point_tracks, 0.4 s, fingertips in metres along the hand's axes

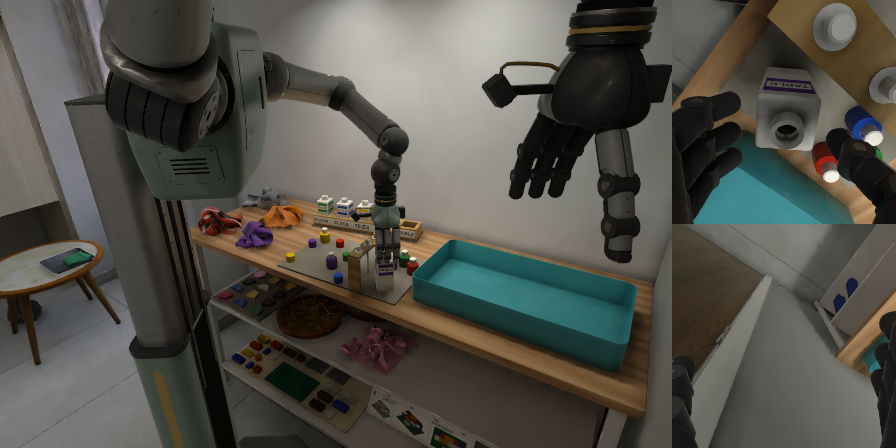R 234 -15 397, 5 91 41, 0 -41 91, 126, tips 0 -75 145, 23 74 147, 0 74 147, -23 74 147. L 140 77 1135, 5 91 41, -3 -41 91, 61, tips 0 40 145, 23 -39 147, 0 -39 147, -23 -39 147. Base. Camera 670, -5 -91 -41
0: (596.7, 80.4, 0.348)
1: (617.2, 240.7, 0.331)
2: (536.0, 184.2, 0.464)
3 thumb: (0.000, -0.075, 0.145)
4 index: (0.023, 0.074, 0.147)
5 middle: (0.000, 0.074, 0.147)
6 ring: (-0.023, 0.074, 0.147)
10: (384.3, 210.9, 1.086)
11: (382.1, 243.4, 1.172)
12: (386.3, 256.7, 1.098)
13 thumb: (0.000, 0.040, 0.145)
14 index: (0.023, -0.039, 0.147)
15 middle: (0.000, -0.039, 0.147)
16 ring: (-0.023, -0.039, 0.147)
base: (0.000, 0.000, 0.000)

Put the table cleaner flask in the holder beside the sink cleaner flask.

0: (596.2, 80.1, 0.348)
1: (616.8, 240.2, 0.331)
2: (535.8, 183.9, 0.464)
10: (383.8, 223.2, 1.102)
11: (381.7, 254.3, 1.189)
12: (385.9, 268.3, 1.114)
